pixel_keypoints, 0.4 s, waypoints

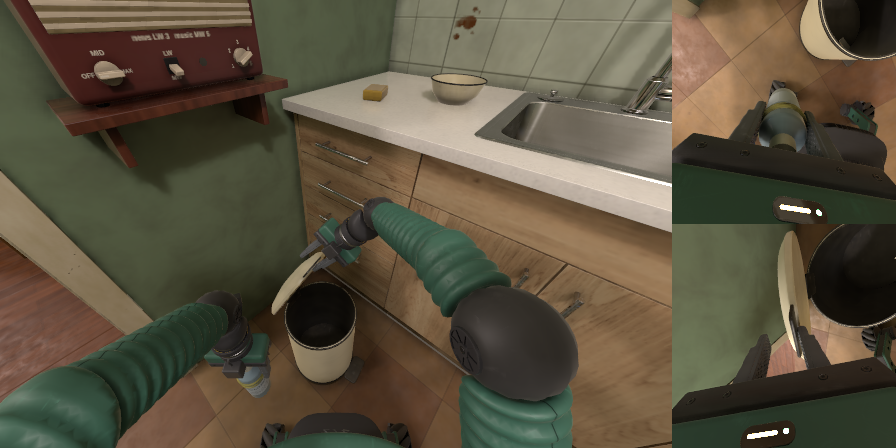R -68 99 669, -61 46 64, 66 74 10, 40. L -191 339 560, 0 75 66, 100 0 0, 52. Base. Head 0 41. Camera 1119, 0 -75 -66

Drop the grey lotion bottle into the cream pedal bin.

R475495526446518524460538520 L403686500430717499402717500 B500500500 E501500
